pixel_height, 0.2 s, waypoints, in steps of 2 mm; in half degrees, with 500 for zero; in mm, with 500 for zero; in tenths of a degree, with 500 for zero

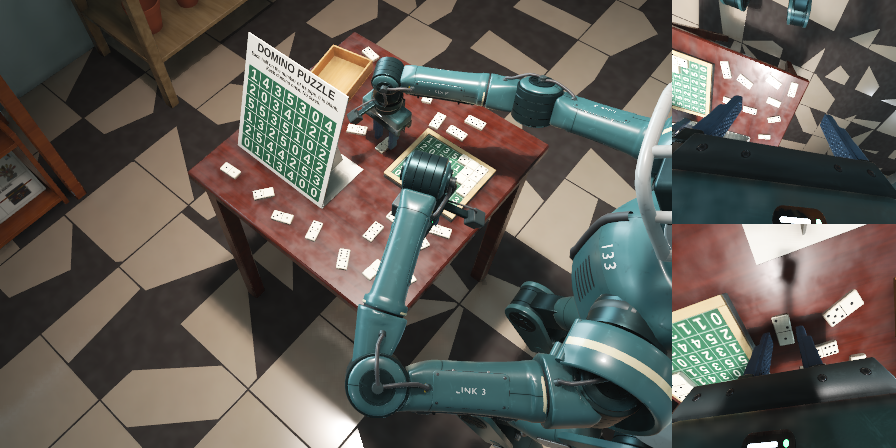R 70 1128 889, 0 100 1, -69 0 72, 34. L 99 919 492, 0 100 0, -56 0 -83, 110. Base. Camera 1879, -4 86 50, 100 4 0

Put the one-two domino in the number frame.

R385140370500500500500 L415243480 B500500500
